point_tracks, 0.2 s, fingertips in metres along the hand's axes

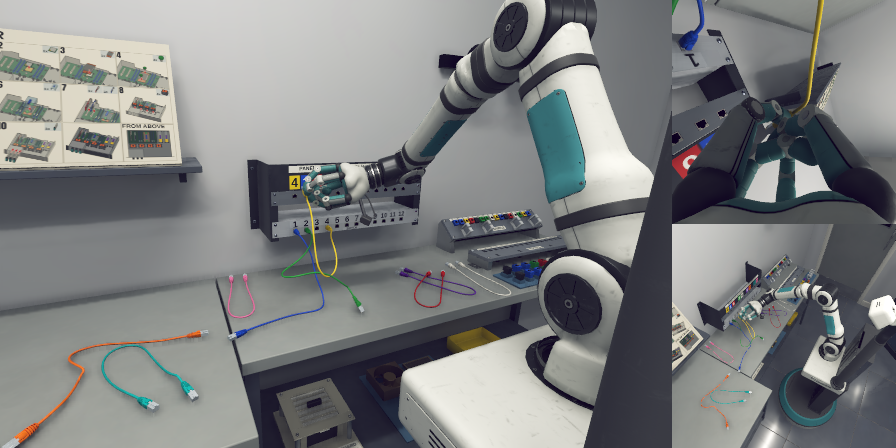R -68 -69 857, -96 28 3, -25 -82 -51, 6, tips 0 -2 138, -14 5 115, 6 11 139, -5 17 140, 20 7 90. Base. Camera 1308, 2 -96 -27
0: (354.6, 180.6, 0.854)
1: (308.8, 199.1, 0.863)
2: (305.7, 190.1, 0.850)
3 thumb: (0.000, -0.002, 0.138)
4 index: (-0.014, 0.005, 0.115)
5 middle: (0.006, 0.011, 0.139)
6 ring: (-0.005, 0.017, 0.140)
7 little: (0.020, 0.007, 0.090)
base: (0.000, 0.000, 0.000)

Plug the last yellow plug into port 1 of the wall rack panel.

0: (352.1, 188.8, 0.877)
1: (305.3, 200.0, 0.882)
2: (303.9, 192.8, 0.873)
3 thumb: (0.000, 0.012, 0.125)
4 index: (-0.019, 0.006, 0.107)
5 middle: (0.002, 0.002, 0.133)
6 ring: (-0.004, 0.007, 0.135)
7 little: (0.020, 0.007, 0.094)
